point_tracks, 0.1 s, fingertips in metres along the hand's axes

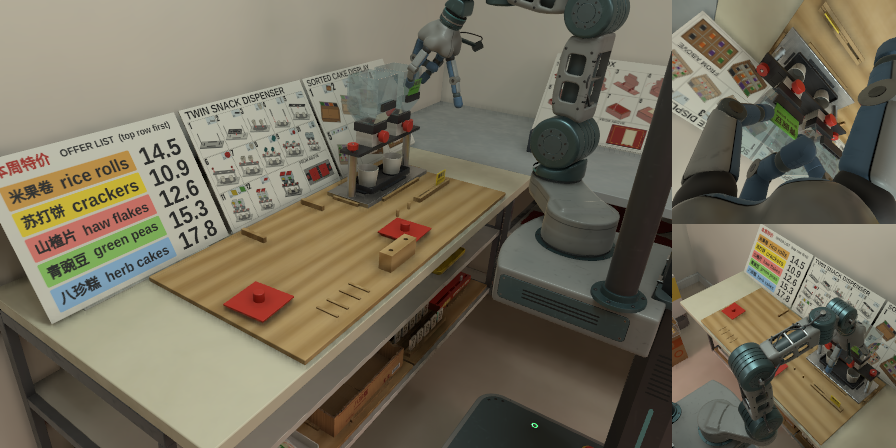R 210 -370 1417, -38 66 65, -61 34 -71, 45, tips 0 -31 158, 127 0 136, 0 33 159, 23 0 99. Base. Camera 607, 2 -89 -45
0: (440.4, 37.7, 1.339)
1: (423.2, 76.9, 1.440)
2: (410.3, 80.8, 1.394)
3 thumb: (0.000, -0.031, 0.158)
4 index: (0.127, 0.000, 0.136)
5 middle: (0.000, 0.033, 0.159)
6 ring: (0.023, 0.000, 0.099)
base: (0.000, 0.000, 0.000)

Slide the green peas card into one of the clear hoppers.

0: (440.4, 37.7, 1.339)
1: (423.5, 76.7, 1.441)
2: (409.9, 80.9, 1.393)
3 thumb: (0.000, -0.044, 0.158)
5 middle: (0.000, 0.041, 0.159)
6 ring: (0.023, 0.000, 0.098)
